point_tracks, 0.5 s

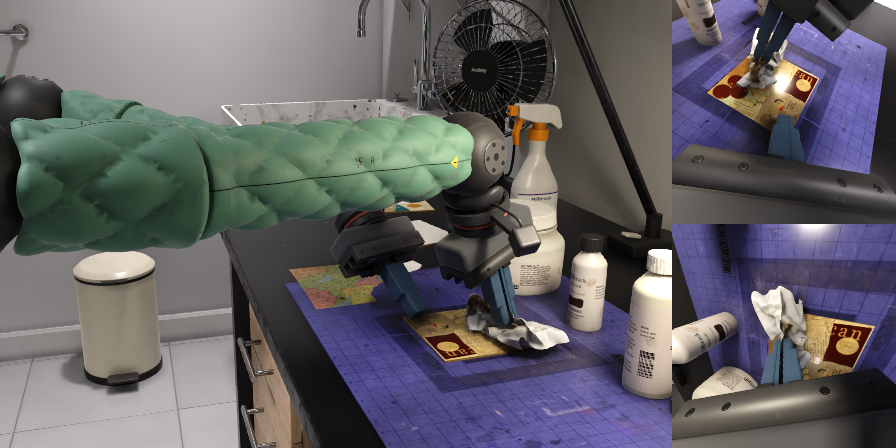R 197 103 875, 29 85 43, -77 48 -42, 2. L 99 104 931, 46 78 -41, -80 18 -57, 0. Camera 1144, -1 -96 -28
0: (481.0, 223.5, 0.823)
1: (508.4, 305.2, 0.879)
2: (495.9, 315.0, 0.870)
10: (367.7, 231.0, 0.981)
11: (407.7, 308.1, 0.926)
12: (419.6, 304.3, 0.937)

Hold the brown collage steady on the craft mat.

0: (402.8, 204.9, 0.824)
1: (432.6, 290.7, 0.878)
2: (419.3, 298.5, 0.870)
10: (367.8, 233.7, 0.981)
11: (407.4, 311.3, 0.926)
12: (419.3, 307.5, 0.937)
